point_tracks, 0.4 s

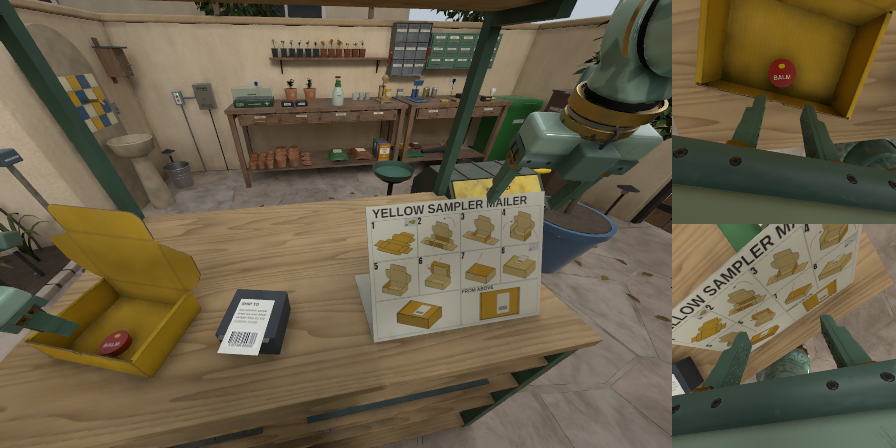R 290 -41 344, 7 57 82, 97 14 -19, 76. L -475 171 376, 2 63 77, 99 9 -11, 39. Base. Head 0 37. Camera 514, 0 -80 -60
0: (591.9, 123.2, 0.245)
1: (489.6, 192.6, 0.353)
2: (560.6, 200.1, 0.335)
10: (-42.7, 298.4, 0.283)
11: (67.4, 327.4, 0.373)
12: (37.4, 322.6, 0.379)
base: (0.000, 0.000, 0.000)
head: (0.001, 0.648)

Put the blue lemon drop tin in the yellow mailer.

0: (594.4, 123.4, 0.245)
1: (491.0, 192.8, 0.352)
2: (562.2, 200.5, 0.334)
10: (-42.9, 298.3, 0.282)
11: (67.4, 327.5, 0.372)
12: (37.2, 322.6, 0.378)
base: (-0.008, -0.051, 0.094)
